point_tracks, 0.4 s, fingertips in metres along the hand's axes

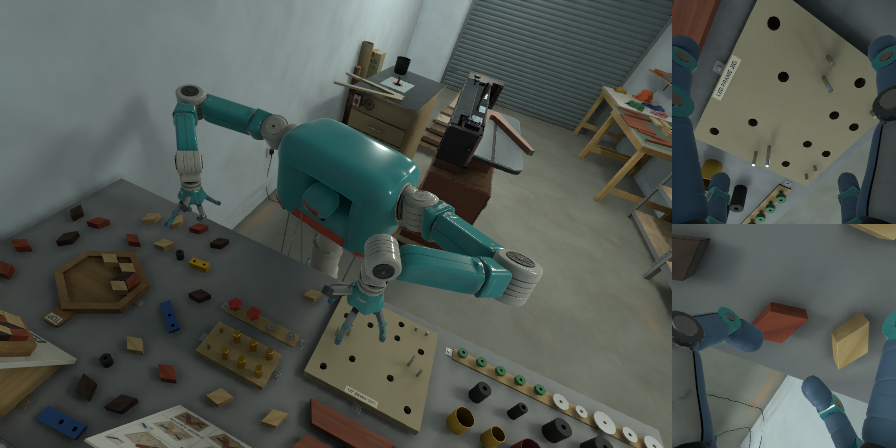R -482 -29 1117, -21 73 66, -73 -56 39, 40, tips 0 -26 111, 93 0 112, 0 27 111, -95 0 110. L 47 220 766, -19 73 65, -80 -50 33, 126, tips 0 73 123, 73 0 123, 0 -73 123, -73 0 123. Base. Camera 893, 19 -73 -66
0: (190.6, 186.4, 1.039)
1: (198.4, 219.4, 1.106)
2: (188.6, 209.7, 1.129)
3 thumb: (0.000, -0.026, 0.111)
4 index: (0.093, 0.000, 0.112)
5 middle: (0.000, 0.027, 0.111)
6 ring: (-0.095, 0.000, 0.110)
10: (368.6, 286.2, 0.687)
11: (330.3, 299.1, 0.789)
12: (381.6, 336.6, 0.742)
13 thumb: (0.000, 0.073, 0.123)
14 index: (0.073, 0.000, 0.123)
15 middle: (0.000, -0.073, 0.123)
16 ring: (-0.073, 0.000, 0.123)
base: (0.000, 0.000, 0.000)

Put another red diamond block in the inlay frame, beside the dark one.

0: (195.1, 197.9, 1.083)
1: (203.0, 228.8, 1.151)
2: (192.8, 219.5, 1.173)
3 thumb: (0.000, -0.026, 0.112)
4 index: (0.096, 0.000, 0.108)
5 middle: (0.000, 0.027, 0.112)
6 ring: (-0.097, 0.000, 0.107)
10: (368.3, 286.4, 0.687)
11: (330.0, 299.3, 0.789)
12: (381.4, 336.8, 0.742)
